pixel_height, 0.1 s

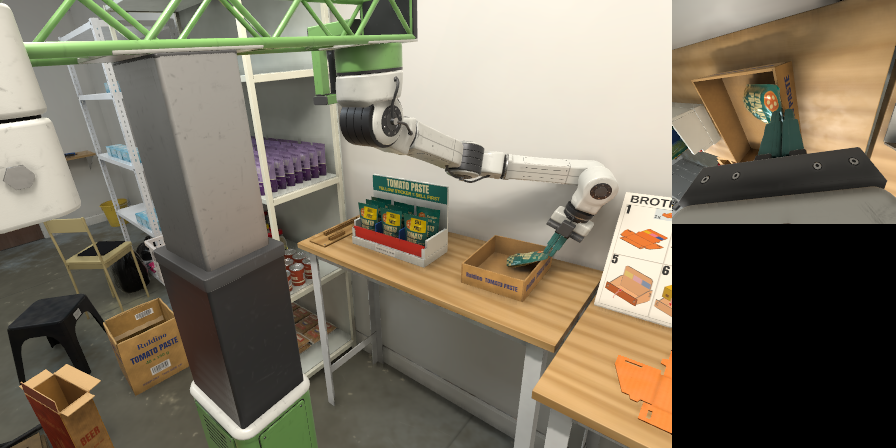R 573 544 992, -28 92 26, 68 38 -63, 5. Base. Camera 631, -3 38 92, 100 9 0

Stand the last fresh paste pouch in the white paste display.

R550249087500500500495 B500500500
